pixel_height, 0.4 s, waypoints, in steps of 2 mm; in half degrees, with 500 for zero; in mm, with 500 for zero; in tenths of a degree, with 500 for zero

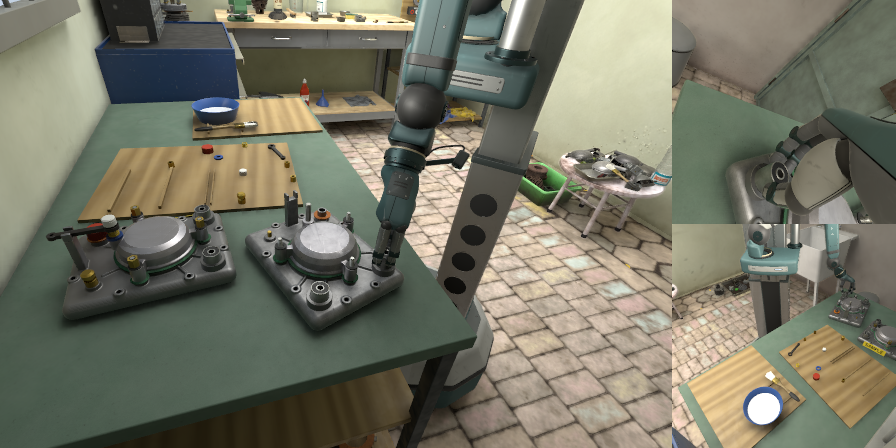R 105 382 450, -8 100 2, -32 0 -95, 19, tips 15 29 124, 24 63 125, 6 63 125. Base. Camera 1251, 3 59 81, 100 -6 0

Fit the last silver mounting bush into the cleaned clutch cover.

R385255430500500500485t504536483i496480492m500482491 B500500500
